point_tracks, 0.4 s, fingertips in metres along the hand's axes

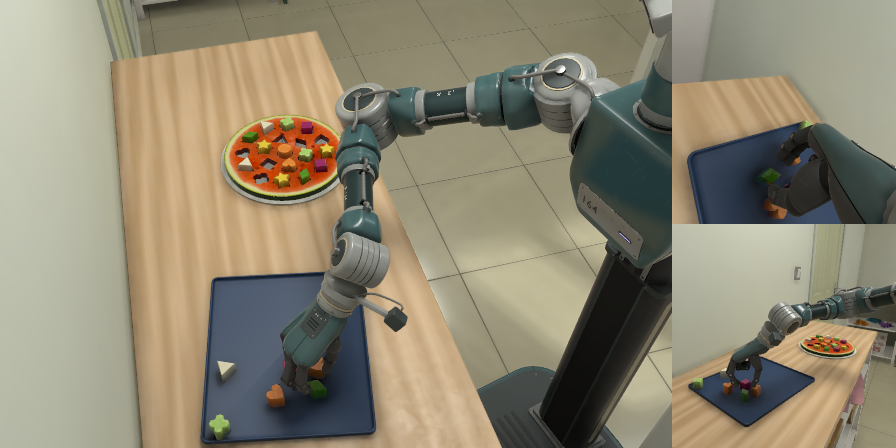R -34 245 1138, 0 68 73, -76 48 -44, 32, tips 15 23 124, 24 70 125, 6 71 126, -10 40 66, -22 39 60. Base. Camera 1067, 0 -67 -74
0: (312.2, 332.5, 1.050)
1: (326.5, 365.3, 1.150)
2: (301.6, 383.9, 1.127)
3 thumb: (0.015, 0.023, 0.124)
4 index: (0.024, 0.070, 0.125)
5 middle: (0.006, 0.071, 0.126)
6 ring: (-0.010, 0.040, 0.066)
7 little: (-0.022, 0.039, 0.060)
base: (0.000, 0.000, 0.000)

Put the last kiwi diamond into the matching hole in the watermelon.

0: (311.9, 337.5, 1.060)
1: (326.3, 369.1, 1.160)
2: (301.5, 387.5, 1.137)
3 thumb: (0.015, 0.024, 0.124)
4 index: (0.023, 0.070, 0.125)
7 little: (-0.021, 0.039, 0.059)
